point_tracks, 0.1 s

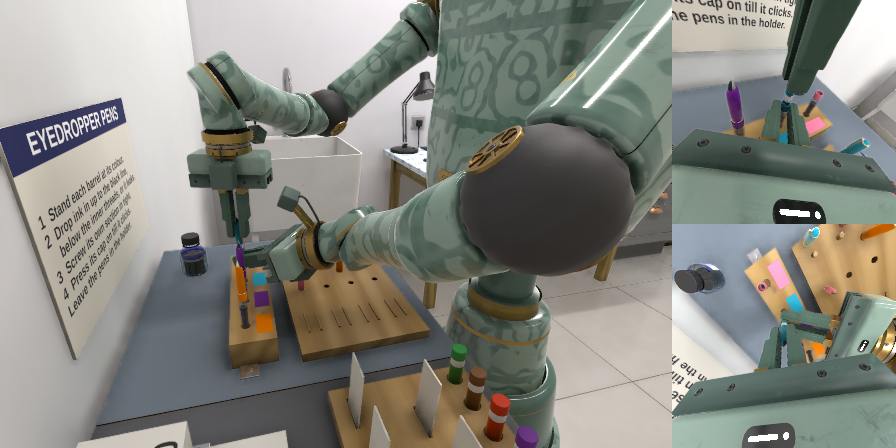R -154 7 580, 0 92 39, 100 3 -6, 9. L -147 56 596, -87 17 45, 37 -37 85, 11. Base. Camera 367, 0 -92 -39
0: (228.5, 151.5, 0.532)
1: (228.0, 227.3, 0.580)
2: (246.3, 227.8, 0.579)
10: (306.5, 246.9, 0.542)
11: (249.6, 253.3, 0.609)
12: (238.5, 261.9, 0.583)
base: (0.000, 0.000, 0.000)

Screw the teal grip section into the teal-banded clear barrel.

0: (229.2, 153.9, 0.534)
1: (231.4, 229.4, 0.581)
2: (244.0, 229.7, 0.580)
10: (306.5, 246.9, 0.542)
11: (247.8, 254.9, 0.605)
12: (240.6, 260.5, 0.588)
